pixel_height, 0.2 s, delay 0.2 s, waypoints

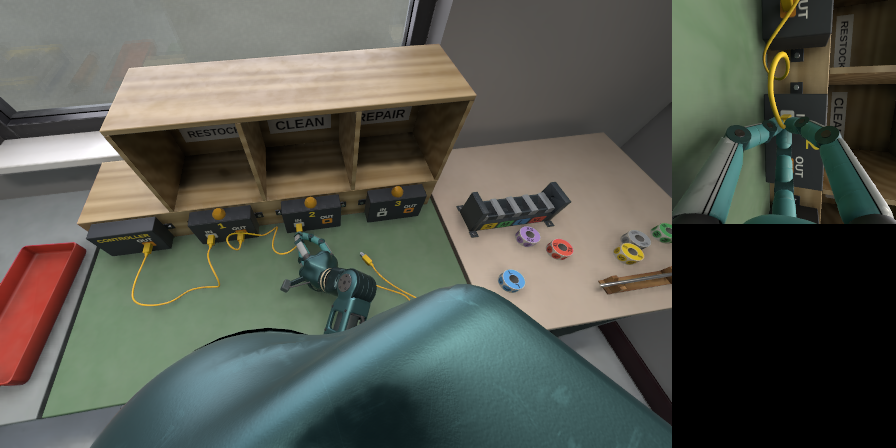R -91 652 374, -45 19 87, 42 -82 39, 0, tips 0 -10 154, 8 5 154, -4 2 152. Base. Head -43 57. Camera 704, 0 84 54, 100 0 0

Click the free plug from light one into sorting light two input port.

R303237053496500499522t500492499i506503498m489506501 B500500500 E501500
